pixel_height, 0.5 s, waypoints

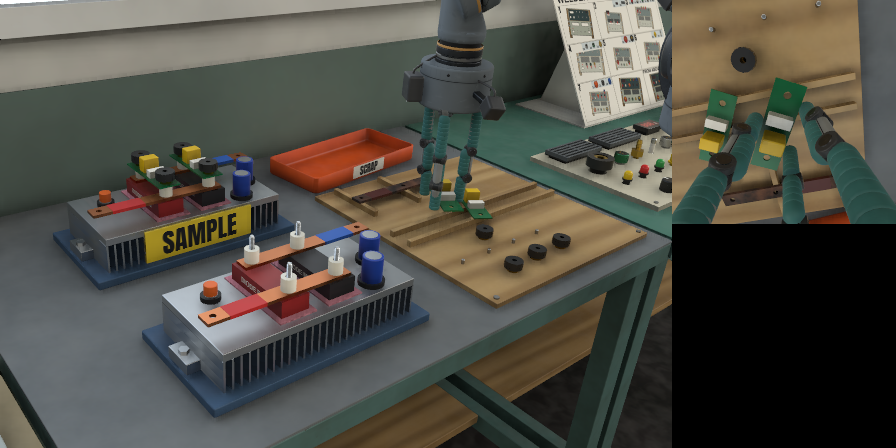R 181 434 981, 0 100 -1, -35 -1 -94, 44. Camera 494, 3 45 89, 100 -6 0

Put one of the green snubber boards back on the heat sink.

R390177135499471500497
